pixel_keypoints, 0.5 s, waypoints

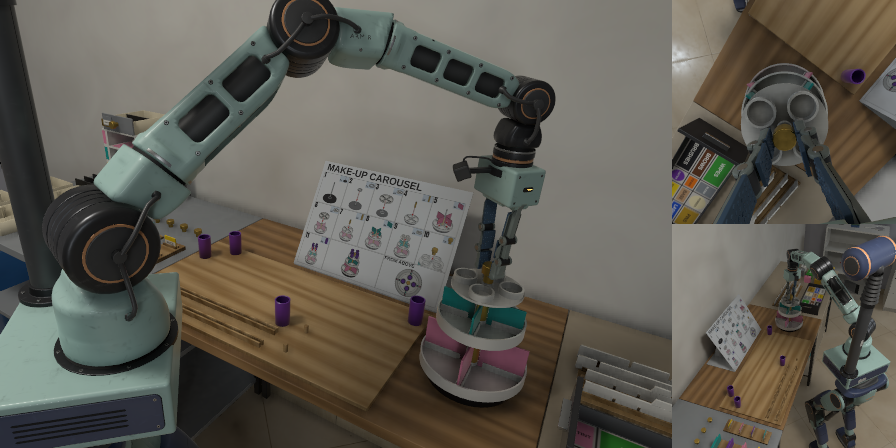R 273 67 829, -5 91 41, -34 -40 85, 28. Base. Camera 639, 5 -91 -40

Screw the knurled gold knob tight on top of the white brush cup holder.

R666461501665571486641542514
